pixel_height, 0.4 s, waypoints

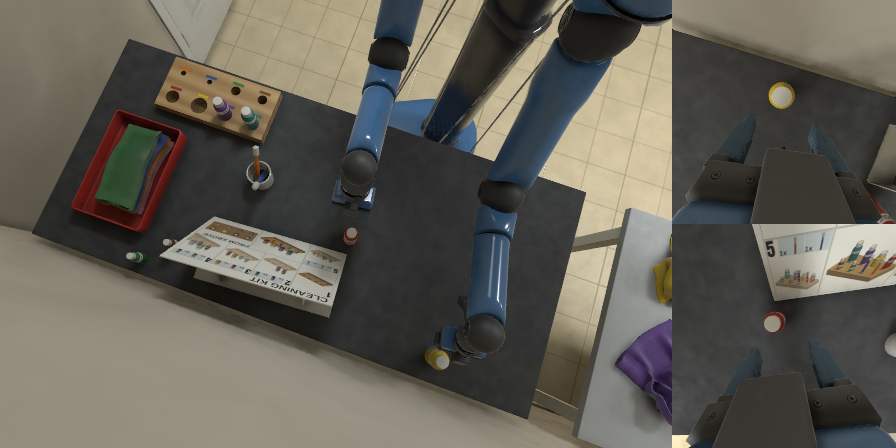R 35 1020 208, -6 97 -25, -97 0 22, 68. L 280 1033 -133, -7 97 -25, -97 0 25, 76. Base. Camera 1188, 0 98 18, 100 0 0

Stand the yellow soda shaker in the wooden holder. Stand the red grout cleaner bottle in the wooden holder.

R352230110500500500500 L442358095499500500500 B500500500
